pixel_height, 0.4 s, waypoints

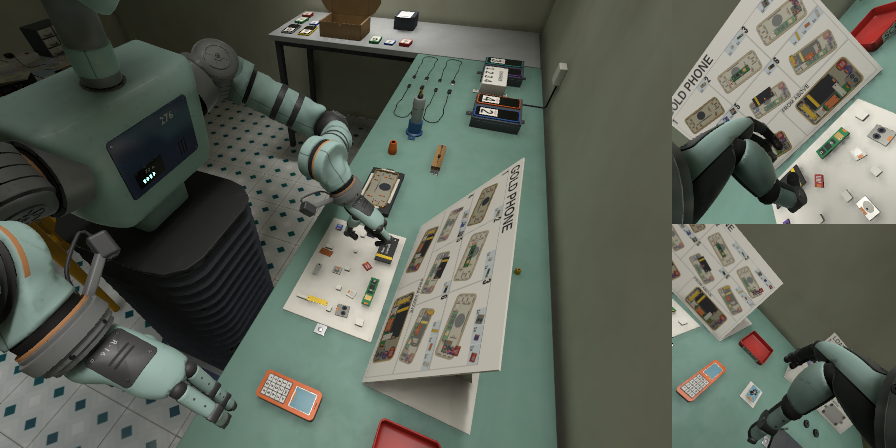R -164 361 99, 0 100 0, 93 0 -38, 81, tips 13 -10 103, 18 89 104, 3 90 105. L 53 523 424, -1 100 1, -93 -1 38, 23, tips 13 -14 91, 14 -62 92, 5 -37 62. Base. Camera 629, -2 74 68, 100 2 0

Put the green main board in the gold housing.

R186388267 L371281046499500499496t500496500i500503500m500500500 B500500500
